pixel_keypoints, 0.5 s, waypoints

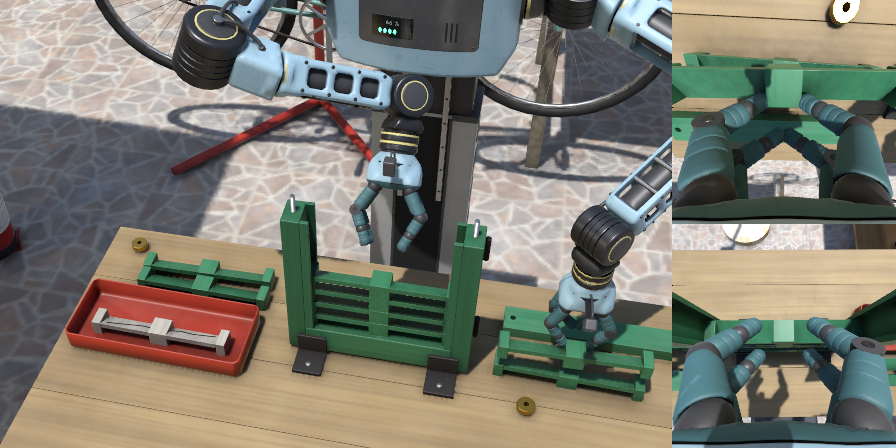R 76 23 1394, -13 99 8, -98 -15 16, 42, tips 18 -29 131, 19 29 131, -19 28 131, -19 -28 131. L 385 175 1453, 1 72 69, -98 -12 14, 25, tips 18 20 130, 19 -21 131, -19 -6 125, -19 5 125. Base. Camera 1987, -2 -72 -69

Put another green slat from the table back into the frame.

R513289415528407453490400453t500499500i500501500m500500500r500500500 L770475419744561423764565425t500478491i500534483m500516490r500485491 B501500500
